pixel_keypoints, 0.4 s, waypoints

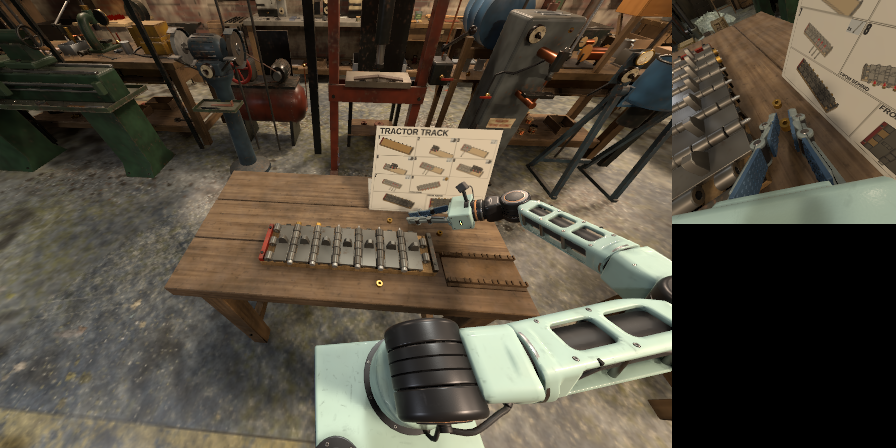R 275 -23 788, -74 9 66, 44 -69 58, 17. Base. Camera 641, 0 -64 -77

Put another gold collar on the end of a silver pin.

R585473458556488503560483488 B500500500
